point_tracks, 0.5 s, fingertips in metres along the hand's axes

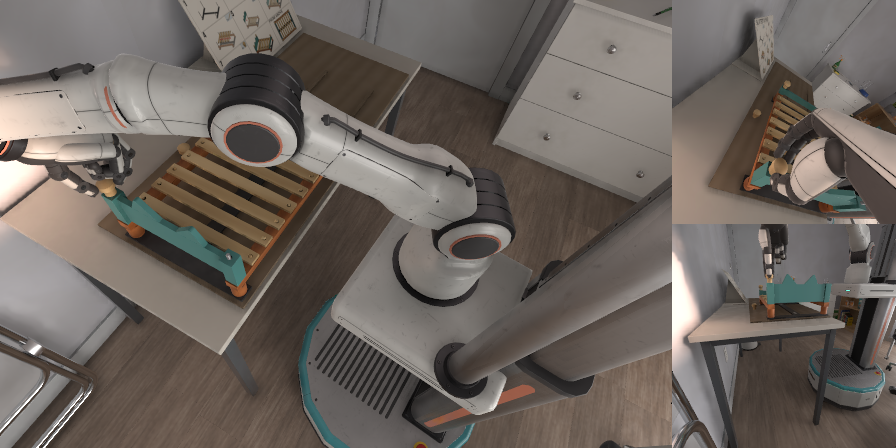R -454 -85 757, -9 53 84, 63 -62 46, 26, tips 21 42 176, 34 88 178, 9 89 178, -14 58 83, -31 58 75. Base. Camera 1617, 8 -53 -84
0: (71.7, 134.6, 0.656)
1: (90.6, 186.2, 0.746)
2: (112.1, 172.7, 0.767)
3 thumb: (0.021, 0.042, 0.176)
4 index: (0.034, 0.088, 0.178)
5 middle: (0.009, 0.089, 0.178)
6 ring: (-0.014, 0.058, 0.083)
7 little: (-0.031, 0.058, 0.075)
base: (0.000, 0.000, 0.000)

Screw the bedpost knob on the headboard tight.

0: (71.3, 135.1, 0.656)
1: (94.7, 191.1, 0.741)
2: (108.0, 169.2, 0.771)
3 thumb: (0.021, 0.038, 0.176)
4 index: (0.034, 0.094, 0.178)
5 middle: (0.009, 0.095, 0.178)
7 little: (-0.030, 0.058, 0.075)
